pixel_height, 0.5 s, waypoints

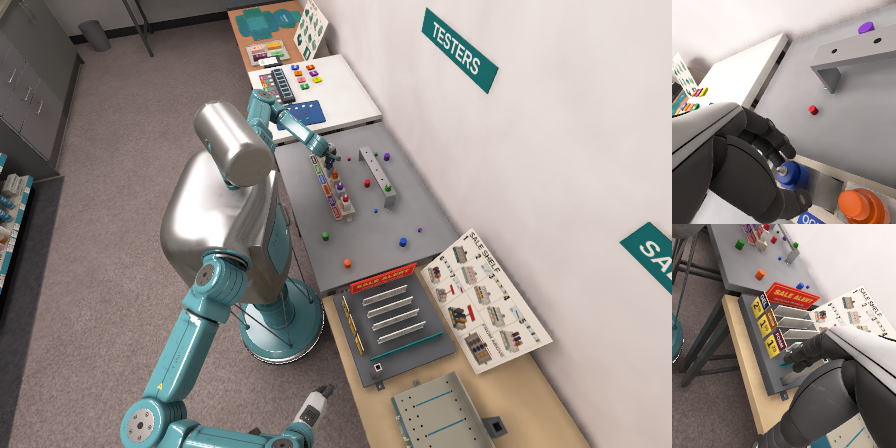R -74 927 54, 0 100 0, 54 0 84, 96, tips 15 -12 123, 21 106 124, 4 106 125. L -47 1017 1028, 0 100 1, -25 0 -97, 35, tips 15 -21 124, 24 -72 125, 6 -72 125. Base. Camera 1114, -2 83 56, 100 2 0

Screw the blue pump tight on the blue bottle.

R314410188500501500500 L329162097500505500489t500494500i500505500m500507500 B499500500
